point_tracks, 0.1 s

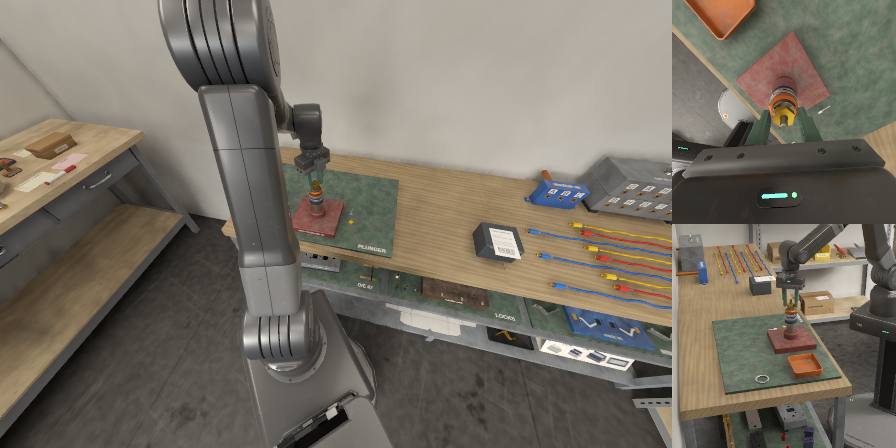R -74 -142 782, 0 64 77, 70 -55 45, 38. Base. Camera 708, 0 -63 -77
0: (311.1, 152.1, 0.689)
1: (307.5, 186.3, 0.768)
2: (319.9, 178.6, 0.795)
base: (0.000, 0.000, 0.000)

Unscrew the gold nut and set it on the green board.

0: (311.2, 152.0, 0.689)
1: (306.3, 185.0, 0.772)
2: (321.3, 179.6, 0.791)
